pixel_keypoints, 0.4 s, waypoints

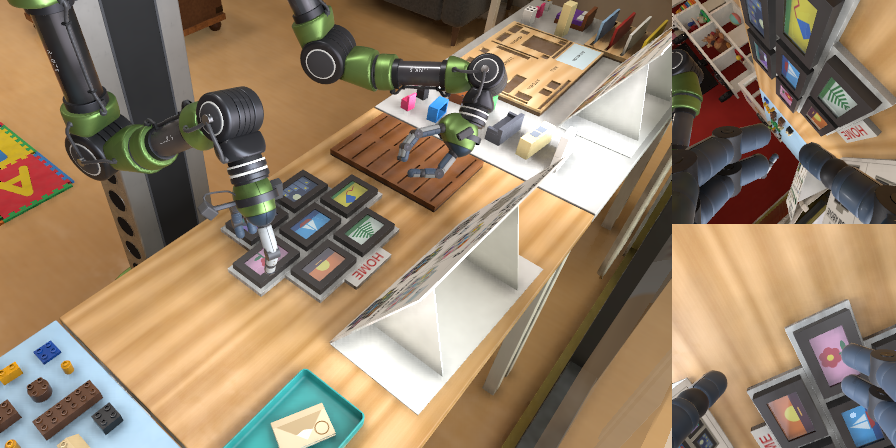R -132 39 938, -6 69 72, -50 -65 58, 78, tips 0 -48 145, 12 47 147, -12 47 147. L 149 -122 1125, -86 52 -4, 50 84 20, 19, tips 0 19 145, 12 -18 147, -12 -17 147. Base. Camera 839, 4 -70 -71

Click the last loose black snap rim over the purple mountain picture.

done
